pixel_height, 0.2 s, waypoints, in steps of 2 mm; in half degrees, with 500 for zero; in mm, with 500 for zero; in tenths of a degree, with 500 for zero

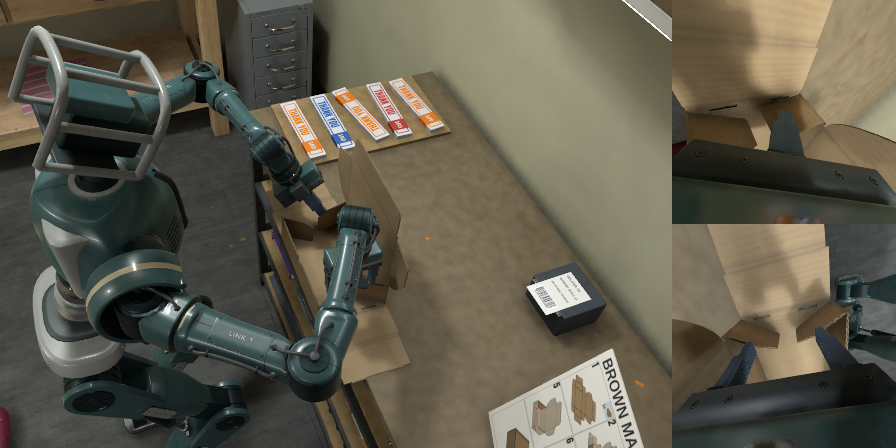R 85 1140 788, 2 100 2, -93 2 -36, 83. L 20 1166 1013, 58 80 -14, 80 -53 29, 0. Base. Camera 2039, 4 77 64, 100 -5 0

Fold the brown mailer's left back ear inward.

R349289441499500501501 L325216437516489503501
